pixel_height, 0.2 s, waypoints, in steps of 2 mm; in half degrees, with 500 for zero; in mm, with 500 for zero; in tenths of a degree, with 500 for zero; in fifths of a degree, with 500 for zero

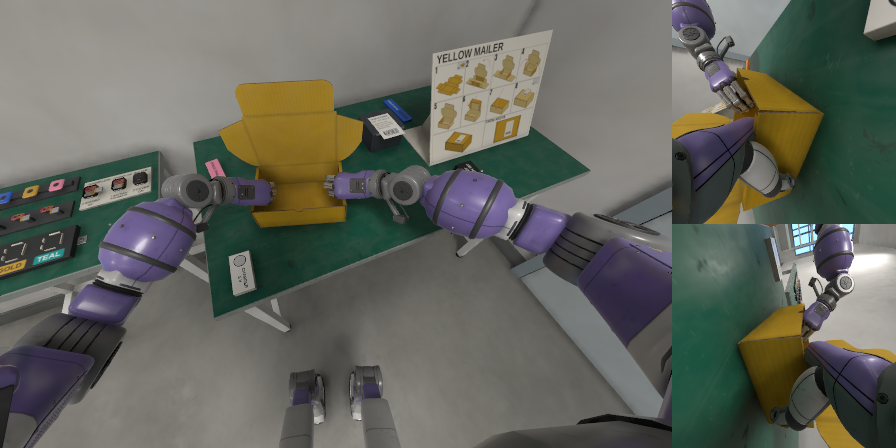R 16 494 419, -19 70 69, -98 -11 -16, 31, tips 15 24 124, 21 70 125, 4 70 125, -13 71 122. L -213 512 408, -12 73 67, -99 -13 -4, 7, tips 15 -36 124, 21 -57 125, 4 -59 125, -12 -54 122. Base. Head -4 59. Camera 1316, 0 86 52, 100 0 0

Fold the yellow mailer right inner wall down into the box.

R341182428500500500516t500492500i500508500m500508500r500507500 L262194400501501500493t501484495i499510496m500503498r500502499
